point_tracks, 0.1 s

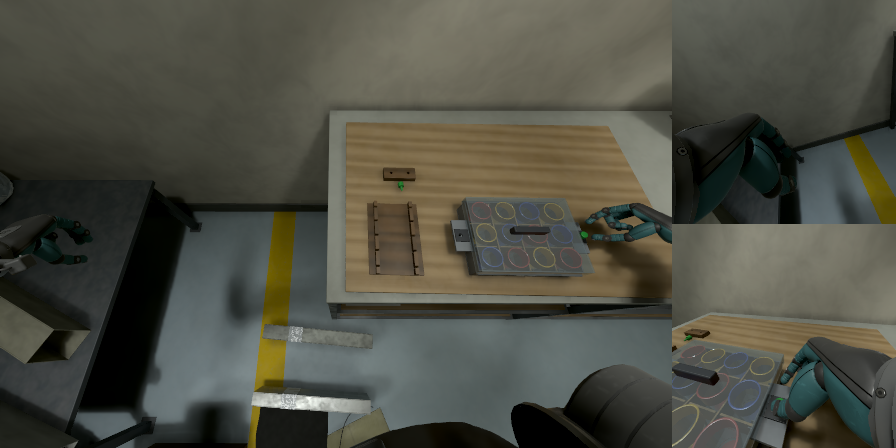R 664 12 648, -57 31 76, 2 -92 38, 15, tips 15 25 124, 15 68 125, 7 43 72, -10 40 66. L -525 50 521, 0 41 91, 33 86 -38, 27, tips 15 -26 124, 23 -68 125, 6 -68 125, -10 -40 66. Base. Camera 697, 0 -40 -91
0: (668.1, 211.6, 0.556)
1: (596.9, 234.0, 0.641)
2: (591.8, 221.2, 0.655)
3: (0.015, 0.025, 0.124)
4: (0.015, 0.068, 0.125)
5: (0.007, 0.043, 0.072)
6: (-0.010, 0.040, 0.066)
10: (11.8, 224.1, 0.411)
11: (79.2, 258.0, 0.512)
12: (80.5, 237.4, 0.530)
13: (0.015, -0.026, 0.124)
14: (0.023, -0.068, 0.125)
15: (0.006, -0.068, 0.125)
16: (-0.010, -0.040, 0.066)
base: (0.000, 0.000, 0.000)

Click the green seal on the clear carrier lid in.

0: (666.3, 209.2, 0.552)
1: (596.5, 233.3, 0.641)
2: (591.2, 220.5, 0.655)
4: (0.015, 0.069, 0.125)
5: (0.007, 0.044, 0.074)
10: (11.8, 224.1, 0.411)
11: (79.2, 258.1, 0.512)
12: (80.5, 237.3, 0.530)
13: (0.015, -0.025, 0.124)
